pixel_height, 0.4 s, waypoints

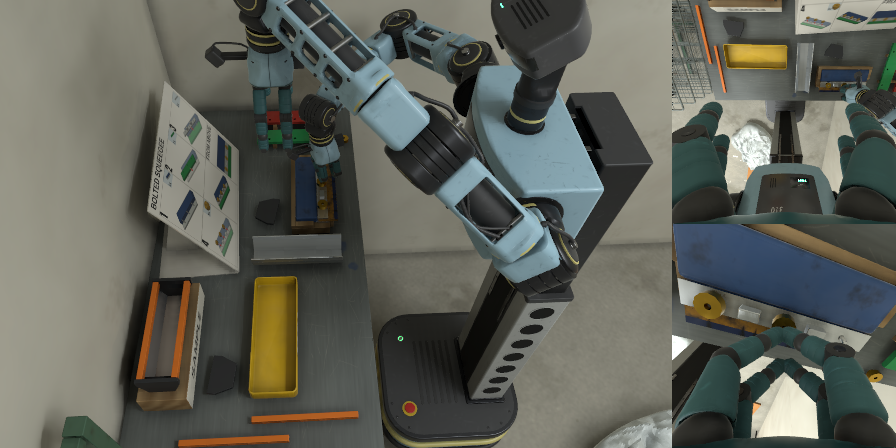R -13 1042 957, 10 99 4, -36 0 93, 0, tips 19 -6 130, 19 4 130, -19 5 131, -19 -5 131. L -91 581 662, 0 100 0, -5 0 100, 112, tips 19 66 131, 19 -66 131, -19 -66 131, -19 66 131. Base. Camera 1125, 1 80 61, 100 -1 0

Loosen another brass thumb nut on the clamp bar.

R325179083500631500500t500515493i500476485m500475485r500526484 L275114544 B500500500
